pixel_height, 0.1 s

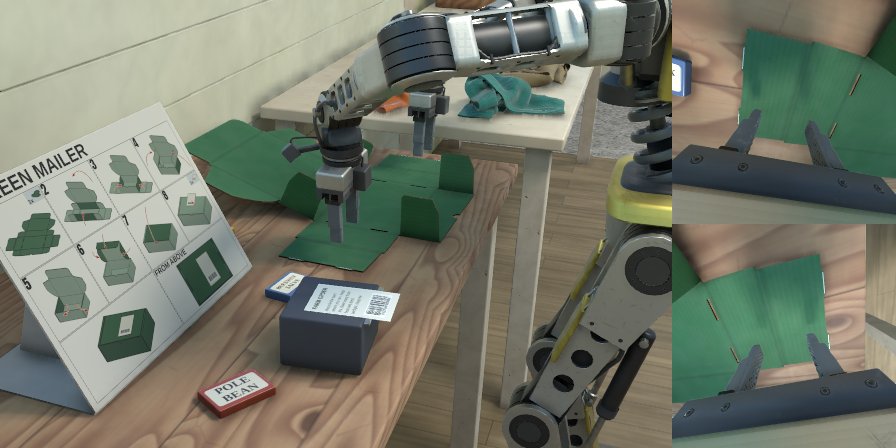R 188 560 1688, -5 99 -10, 38 11 92, 60. L 17 561 1274, 4 99 10, 38 -11 92, 60. Base. Camera 612, 0 40 92, 100 0 0

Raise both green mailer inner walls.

R420143046499500501500 L329233046501500500500
